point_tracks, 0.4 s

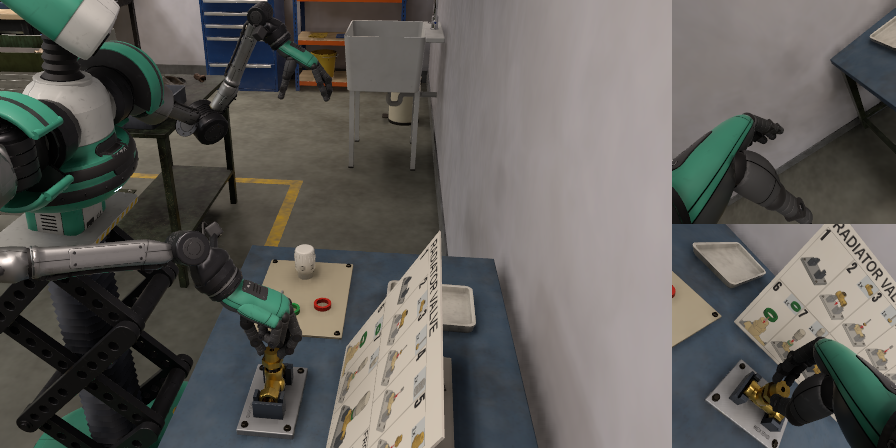R -103 197 932, 3 89 45, 100 -4 1, 14, tips 15 32 124, 24 58 125, 6 62 125, -10 43 56, -22 42 51. L -82 -329 1494, 0 88 48, -99 -5 10, 96, tips 15 12 123, 21 -106 124, 4 -106 125, -13 -107 122, -28 -104 102. Base. Camera 726, 0 -88 -48
0: (264.1, 282.5, 0.878)
1: (260.0, 346.4, 0.932)
2: (281.1, 345.6, 0.932)
3: (0.015, 0.032, 0.124)
4: (0.024, 0.058, 0.125)
5: (0.006, 0.062, 0.125)
6: (-0.010, 0.043, 0.056)
7: (-0.022, 0.042, 0.051)
10: (301.6, 46.8, 1.437)
11: (280.7, 93.9, 1.500)
12: (325.4, 95.3, 1.488)
13: (0.015, 0.012, 0.123)
14: (0.021, -0.106, 0.124)
15: (0.004, -0.106, 0.125)
16: (-0.013, -0.107, 0.122)
17: (-0.028, -0.104, 0.102)
base: (0.000, 0.000, 0.000)

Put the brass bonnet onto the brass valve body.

0: (264.9, 285.7, 0.880)
1: (264.6, 348.8, 0.934)
2: (277.2, 348.4, 0.935)
3: (0.015, 0.047, 0.119)
4: (0.023, 0.053, 0.123)
5: (0.005, 0.051, 0.120)
6: (-0.011, 0.042, 0.056)
7: (-0.021, 0.041, 0.051)
10: (301.6, 46.8, 1.437)
11: (280.7, 93.9, 1.500)
12: (325.4, 95.3, 1.489)
